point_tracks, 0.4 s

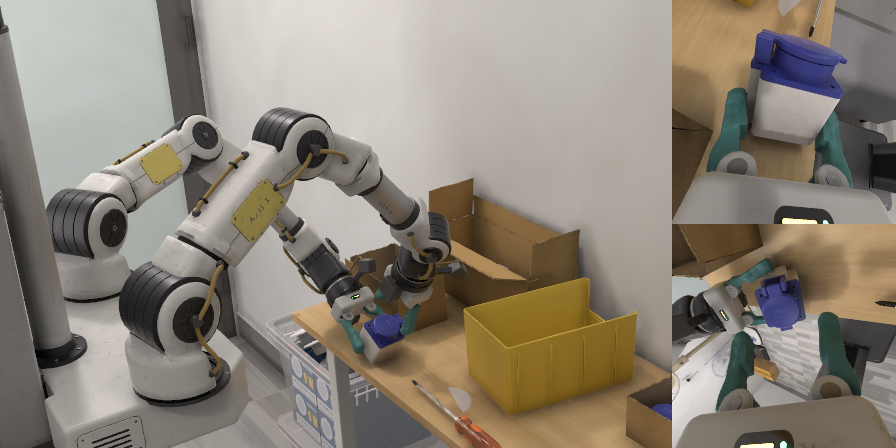R 100 143 1766, -22 63 74, 52 72 -46, 62. L 71 199 1854, 53 71 -45, -82 30 -49, 65. Camera 939, -8 -92 -39
0: (414.7, 265.5, 1.677)
1: (381.6, 290.1, 1.785)
2: (408.2, 327.3, 1.747)
10: (338.7, 285.9, 1.908)
11: (355.8, 345.0, 1.833)
12: (394.4, 328.0, 1.875)

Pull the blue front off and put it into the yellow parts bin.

0: (406.8, 280.2, 1.710)
1: (374.3, 303.4, 1.818)
2: (400.6, 340.1, 1.781)
10: (338.9, 286.2, 1.908)
11: (358.1, 344.4, 1.835)
12: (392.3, 329.5, 1.873)
